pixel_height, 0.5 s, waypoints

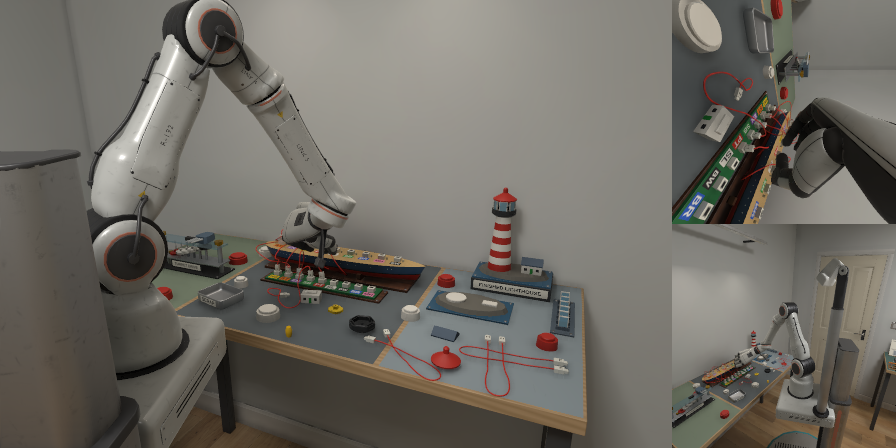R -55 427 1179, 33 64 69, -90 -1 44, 5, tips 25 47 155, 25 87 157, 9 62 105, -14 57 94, -30 56 84. Base. Camera 534, -1 29 96, 100 2 0

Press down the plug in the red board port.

R318265064494501505499t500500500i500499500m500500500r500500499l500500500 B500500500
